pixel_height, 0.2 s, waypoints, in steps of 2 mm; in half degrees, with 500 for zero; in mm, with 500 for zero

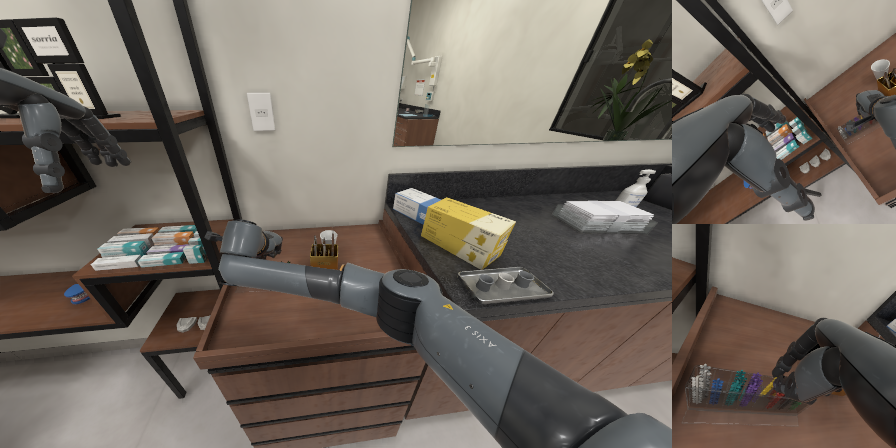R -218 450 528, -18 97 17, 31 -11 94, 0, tips 16 40 123, 24 53 125, 6 44 70, -13 40 61. L -382 109 338, 0 100 0, 11 0 -99, 96, tips 17 13 122, 29 -106 123, 6 -107 125, -18 -107 121. Camera 1360, 0 53 85, 100 0 0

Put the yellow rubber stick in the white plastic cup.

R261247475499499500500t502509497i499490496m500500498r500500498 L087168626
